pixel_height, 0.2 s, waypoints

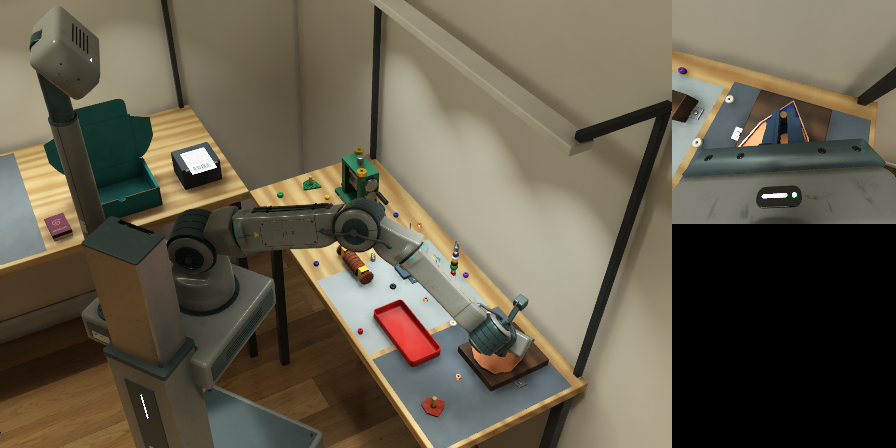R 416 1361 1150, 46 69 55, 77 -1 -64, 9. Base. Camera 1417, 0 66 75, 100 0 0

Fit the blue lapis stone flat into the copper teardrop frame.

R516337055500500500492 B500500500
